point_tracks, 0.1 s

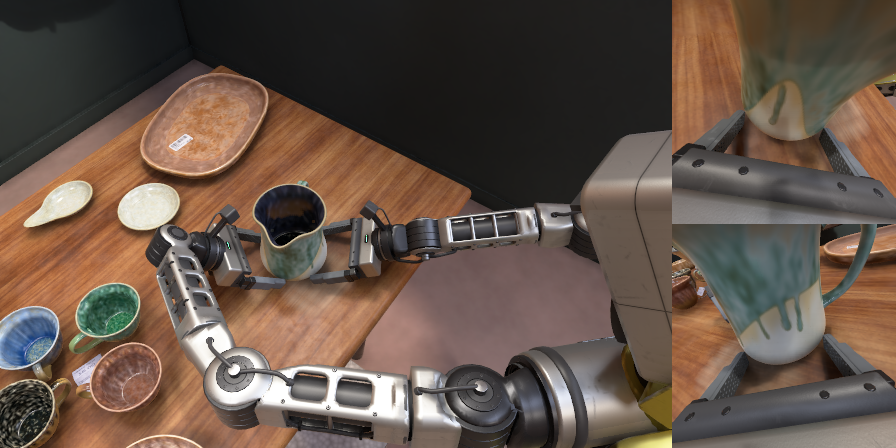R -30 60 974, -91 17 38, 10 -80 60, 104. L -133 71 962, 69 15 71, 40 74 -55, 104. Camera 1591, 1 -60 -80
0: (376.8, 243.7, 0.929)
1: (316.1, 280.0, 0.937)
2: (323.4, 228.1, 1.011)
10: (214.2, 252.4, 0.877)
11: (277.6, 284.5, 0.928)
12: (257.3, 235.5, 0.996)

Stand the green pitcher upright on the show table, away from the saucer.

0: (376.2, 244.3, 0.928)
1: (315.5, 280.6, 0.936)
2: (322.6, 228.8, 1.009)
10: (223.5, 250.7, 0.879)
11: (286.2, 283.3, 0.929)
12: (266.4, 234.4, 0.997)
